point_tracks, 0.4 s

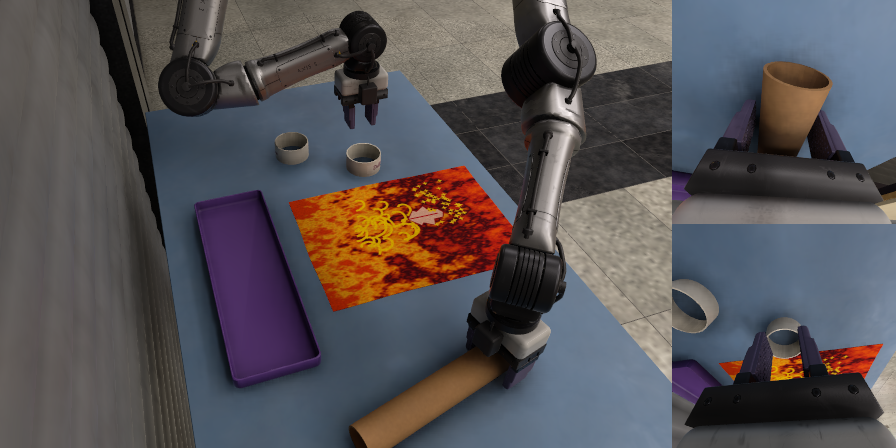R 49 -219 1137, 0 73 68, 95 -22 23, 34. L 232 193 799, 0 73 68, 55 57 -61, 64. Camera 706, 0 -73 -68
0: (360.7, 62.3, 1.055)
1: (346.5, 118.9, 1.130)
2: (371.3, 114.3, 1.143)
10: (514.0, 304.1, 0.717)
11: (517.2, 378.1, 0.774)
12: (475.0, 336.1, 0.825)

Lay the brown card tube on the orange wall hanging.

0: (360.9, 62.2, 1.055)
1: (346.8, 118.8, 1.130)
2: (371.5, 114.2, 1.143)
10: (513.1, 304.1, 0.717)
11: (511.0, 372.0, 0.781)
12: (480.4, 341.6, 0.818)
